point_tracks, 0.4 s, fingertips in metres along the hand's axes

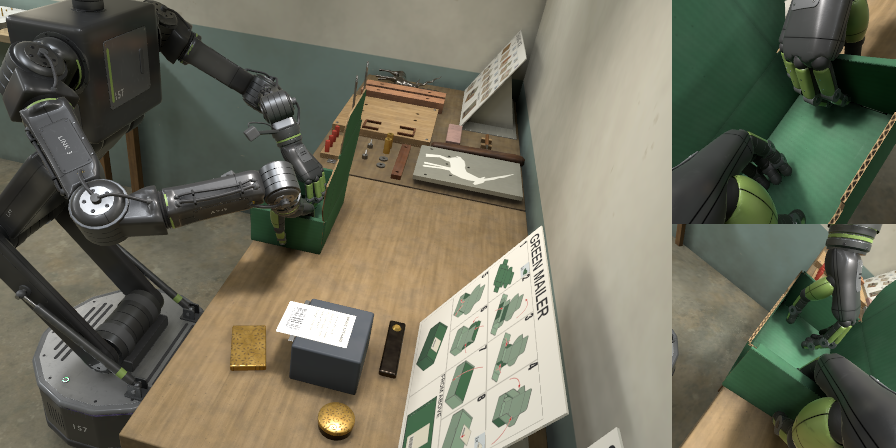R -112 33 1162, -11 83 55, 24 -51 82, 4, tips 16 45 121, 21 64 125, 4 65 124, -13 65 121, -27 71 109. L -93 -52 1286, -19 79 58, -80 -47 38, 36, tips 15 -22 124, 21 -74 125, 4 -72 125, -12 -73 122, -27 -74 109. Base. Camera 1507, 10 -84 -54
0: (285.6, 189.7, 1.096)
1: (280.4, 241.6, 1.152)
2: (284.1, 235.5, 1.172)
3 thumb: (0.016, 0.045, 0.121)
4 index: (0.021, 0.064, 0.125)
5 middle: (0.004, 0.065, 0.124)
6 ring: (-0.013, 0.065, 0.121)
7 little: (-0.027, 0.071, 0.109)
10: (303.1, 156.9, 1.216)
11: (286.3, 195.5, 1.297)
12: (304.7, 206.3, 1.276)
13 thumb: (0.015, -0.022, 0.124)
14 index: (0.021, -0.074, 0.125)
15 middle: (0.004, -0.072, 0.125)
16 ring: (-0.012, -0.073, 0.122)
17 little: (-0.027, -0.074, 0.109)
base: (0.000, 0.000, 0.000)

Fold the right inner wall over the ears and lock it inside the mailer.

0: (287.6, 190.0, 1.095)
1: (282.9, 241.5, 1.152)
2: (285.9, 236.5, 1.169)
3 thumb: (0.019, 0.065, 0.111)
4 index: (0.021, 0.048, 0.119)
5 middle: (0.004, 0.059, 0.122)
6 ring: (-0.012, 0.062, 0.120)
7 little: (-0.027, 0.068, 0.109)
10: (304.7, 156.9, 1.215)
11: (287.9, 195.6, 1.296)
12: (306.2, 206.3, 1.275)
14 index: (0.021, -0.073, 0.125)
15 middle: (0.004, -0.072, 0.126)
